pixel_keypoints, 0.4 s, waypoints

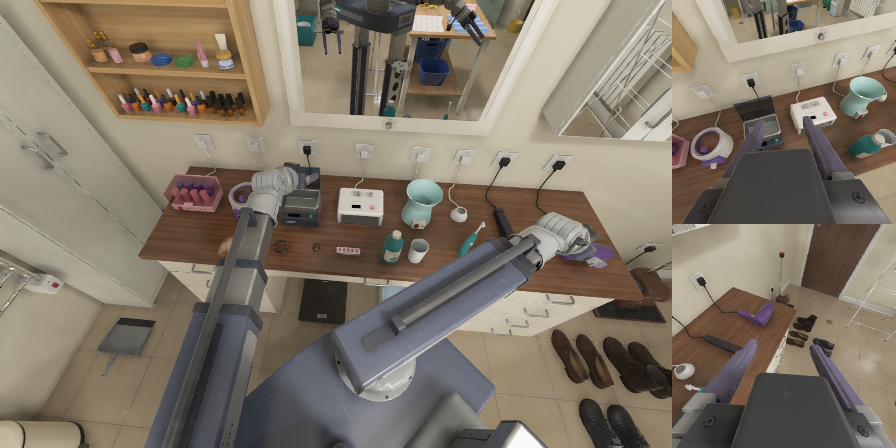R 623 61 688, 78 19 59, 25 78 -58, 80. L -93 -152 842, 24 -27 93, 95 24 -18, 55. Camera 1029, 0 -58 -81

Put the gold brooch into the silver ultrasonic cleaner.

R736526494735512494765563494 L455430499480426500461419498
